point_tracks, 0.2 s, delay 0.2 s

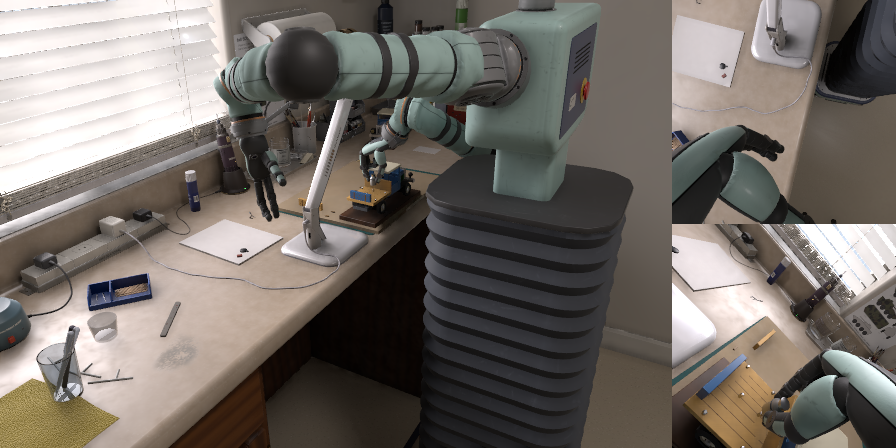R 92 -112 1410, 5 90 43, -82 -21 53, 4, tips 13 28 104, 13 51 105, 6 38 53. L -101 -44 986, 41 81 -41, 24 -53 -81, 81, tips 13 10 103, 18 -89 104, 3 -90 105. Base. Camera 612, -4 -90 -43
0: (371.4, 129.8, 1.358)
1: (376.6, 178.1, 1.403)
2: (368.1, 176.4, 1.416)
3: (0.013, 0.028, 0.104)
4: (0.013, 0.051, 0.105)
5: (0.006, 0.038, 0.053)
10: (251.6, 144.5, 1.035)
11: (280.9, 179.9, 0.945)
12: (271.8, 213.2, 1.026)
13: (0.013, 0.010, 0.103)
14: (0.018, -0.089, 0.104)
15: (0.003, -0.090, 0.105)
base: (0.000, 0.000, 0.000)

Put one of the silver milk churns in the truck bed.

0: (372.0, 133.2, 1.362)
1: (375.9, 181.1, 1.409)
2: (368.9, 179.6, 1.419)
3: (0.014, 0.036, 0.101)
4: (0.014, 0.042, 0.102)
5: (0.006, 0.037, 0.053)
10: (251.5, 144.5, 1.035)
11: (280.9, 179.9, 0.945)
12: (271.7, 213.3, 1.027)
